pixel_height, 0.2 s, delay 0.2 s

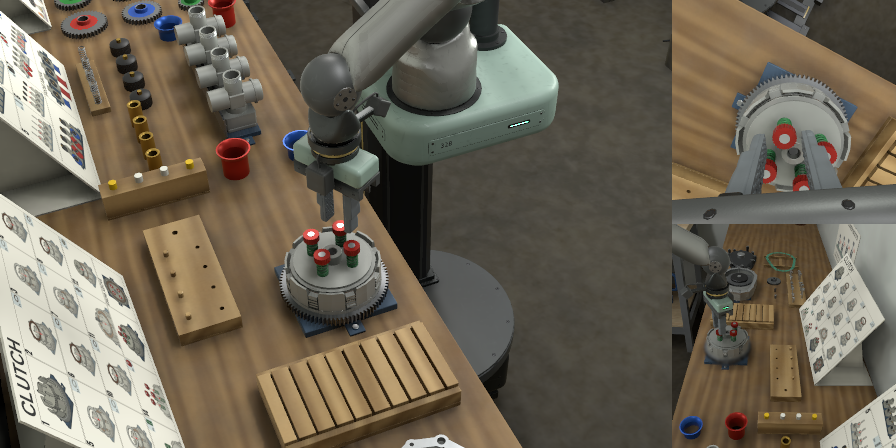R -39 904 983, 0 100 0, 79 0 -61, 31. Base. Camera 1024, -3 68 73, 100 5 0

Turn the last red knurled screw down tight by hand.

R332179199500426499509 B500500500
